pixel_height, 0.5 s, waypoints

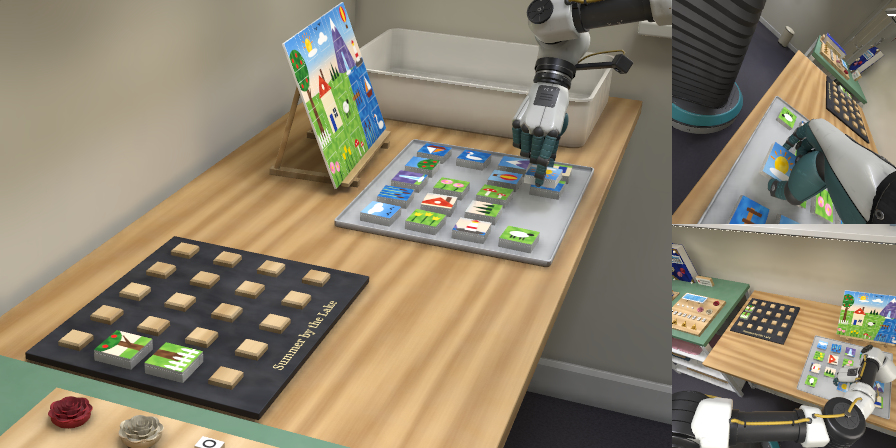R 354 617 1564, 0 100 0, -39 0 -92, 29, tips 15 16 124, 15 77 125, 6 45 64, -10 43 56, -22 42 51. Base. Camera 686, 1 42 91, 100 -3 0

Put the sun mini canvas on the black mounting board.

R544171070500500500485t500509499i501491499m500500500r500500500l501499501 B501500510
